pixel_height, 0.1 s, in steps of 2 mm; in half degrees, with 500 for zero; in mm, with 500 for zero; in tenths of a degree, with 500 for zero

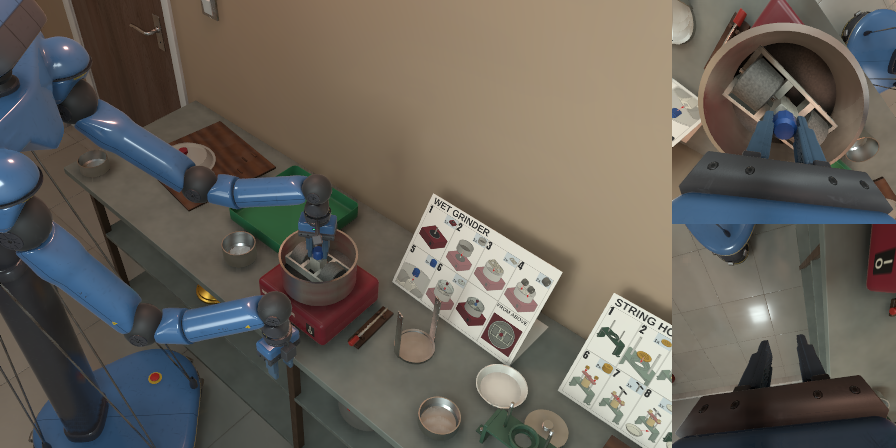R -133 1360 916, 0 100 0, 70 0 71, 36. L -47 1291 1237, 0 100 0, -99 0 17, 30. Base. Camera 2278, 0 69 72, 100 0 0

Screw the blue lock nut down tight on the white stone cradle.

R280366459 L317251494499555500470 B500500500
